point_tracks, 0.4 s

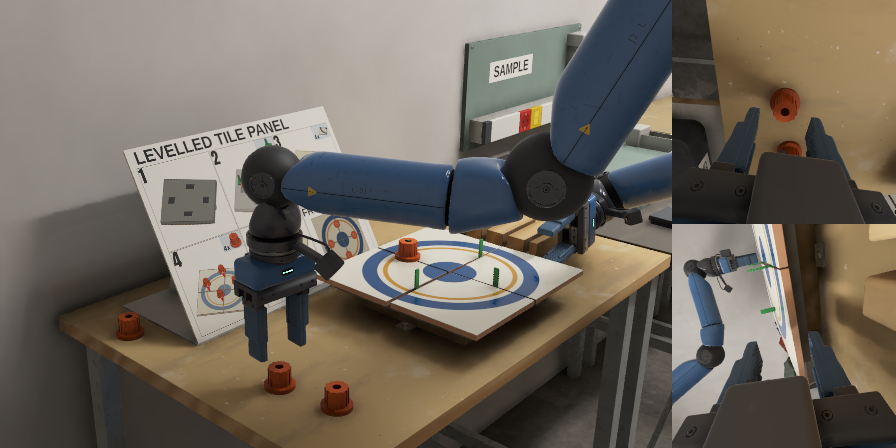R 353 37 1379, -66 42 -62, 12 88 46, 52. L -75 152 1072, 0 94 35, 75 -23 62, 52. Base. Camera 579, 0 -94 -34
0: (582.0, 215.4, 1.453)
1: (547.5, 226.3, 1.362)
2: (547.7, 264.0, 1.395)
10: (274.1, 255.1, 1.030)
11: (298.4, 332.0, 1.094)
12: (254.0, 349.8, 1.050)
base: (0.000, 0.000, 0.000)

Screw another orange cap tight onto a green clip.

0: (581.9, 215.4, 1.453)
1: (547.4, 226.3, 1.362)
2: (547.6, 264.0, 1.395)
10: (274.4, 262.9, 1.036)
11: (297.7, 339.9, 1.098)
12: (255.3, 356.9, 1.055)
